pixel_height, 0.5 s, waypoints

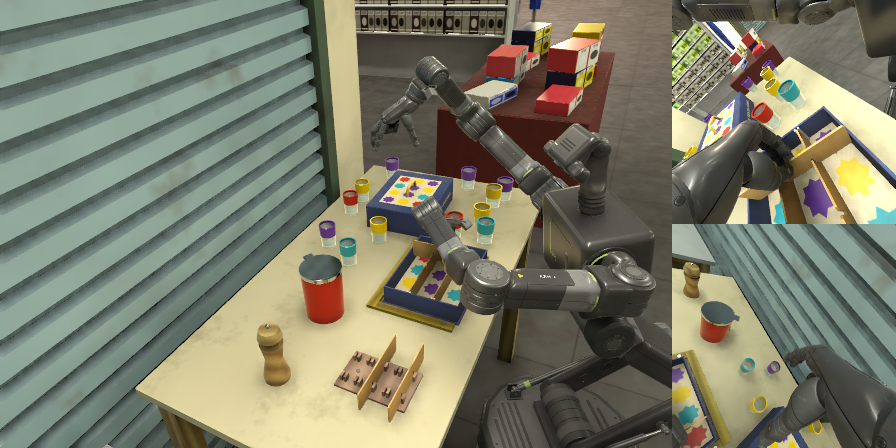R 129 580 1363, 0 100 0, -100 0 -1, 96, tips 15 -12 123, 23 106 124, 6 106 125, -10 40 66, -21 39 60. L 265 886 1259, 3 100 6, -50 6 -87, 0, tips 15 -41 124, 24 -54 125, 5 -54 125, -10 -43 56, -22 -42 51. Base. Camera 970, -4 52 85, 100 8 0

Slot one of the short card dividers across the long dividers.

R395144391t500500500i500500500m500500500r500500500l500500500 L444254058500500500501t502486495i498507497m500506497r500501501l501501501 B500500500
